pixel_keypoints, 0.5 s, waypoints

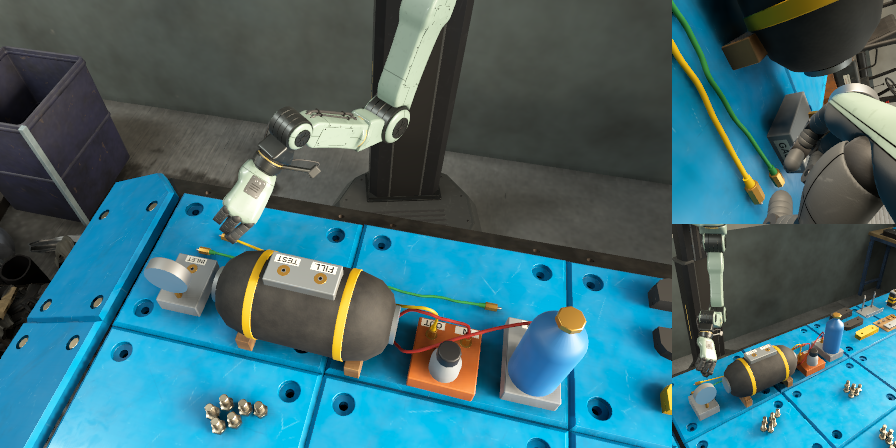R -230 2 1176, -52 41 75, -27 75 -60, 12, tips 22 34 129, 23 78 130, 8 52 90, -14 49 80. Base. Camera 1790, -3 -60 -80

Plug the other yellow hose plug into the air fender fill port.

R409475515393498517385517515t500500500i500499500m500500500r500500500 B500500500
